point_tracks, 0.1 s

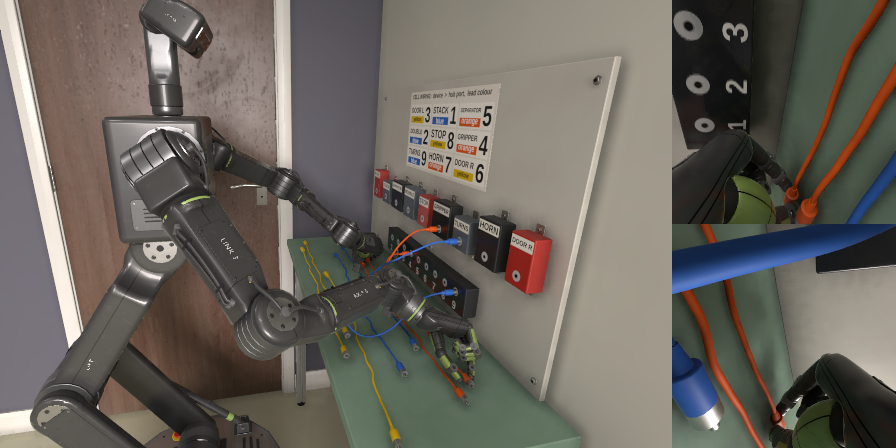R 252 294 724, 22 87 -44, 97 -14 20, 2, tips 13 34 124, 16 58 125, 7 43 73, -10 40 65, -21 39 59. L 113 120 1291, -10 46 88, -97 14 -18, 2, tips 13 -34 124, 16 -57 125, 6 -44 71, -10 -40 63, -21 -39 56. Base. Camera 497, 2 -96 -29
0: (442.4, 313.2, 0.777)
1: (458.6, 374.4, 0.722)
2: (468.5, 371.9, 0.726)
3: (0.013, 0.034, 0.124)
4: (0.016, 0.058, 0.125)
5: (0.007, 0.043, 0.073)
6: (-0.010, 0.040, 0.065)
7: (-0.021, 0.039, 0.059)
10: (373.7, 243.0, 1.185)
11: (364.3, 257.7, 1.289)
12: (370.2, 256.8, 1.293)
13: (0.013, -0.034, 0.124)
14: (0.016, -0.057, 0.125)
15: (0.006, -0.044, 0.071)
16: (-0.010, -0.040, 0.063)
17: (-0.021, -0.039, 0.056)
base: (0.000, 0.000, 0.000)

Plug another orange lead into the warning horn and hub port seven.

0: (442.2, 313.6, 0.777)
1: (458.7, 374.7, 0.722)
2: (467.9, 372.4, 0.726)
3: (0.016, 0.047, 0.120)
4: (0.018, 0.046, 0.121)
5: (0.007, 0.043, 0.070)
6: (-0.010, 0.040, 0.062)
7: (-0.020, 0.039, 0.057)
10: (373.5, 243.3, 1.186)
11: (364.3, 258.0, 1.290)
12: (369.8, 257.1, 1.293)
13: (0.016, -0.047, 0.120)
14: (0.018, -0.046, 0.121)
15: (0.006, -0.043, 0.069)
16: (-0.010, -0.040, 0.061)
17: (-0.020, -0.040, 0.055)
